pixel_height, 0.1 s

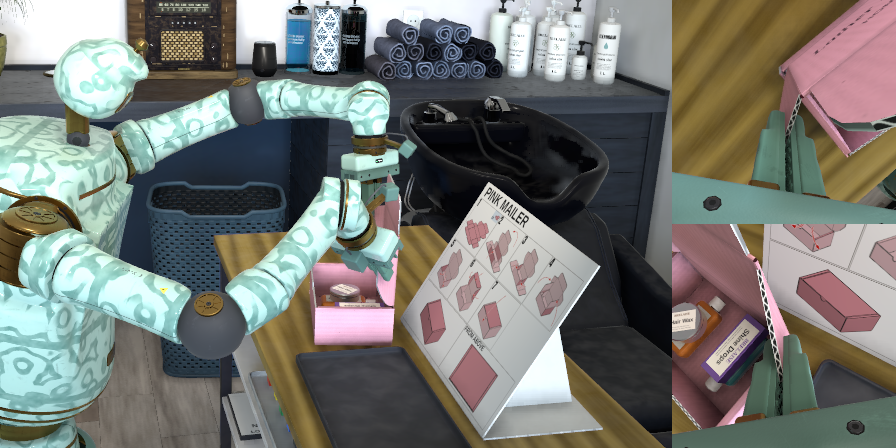R 104 595 1527, 39 73 55, 81 1 -59, 2. L 91 576 1779, 7 99 -10, -74 -1 -67, 2. Base. Camera 741, 1 32 95, 100 -4 0

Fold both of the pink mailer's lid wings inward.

R379271143499524500498 L368216161501475502498 B500500500
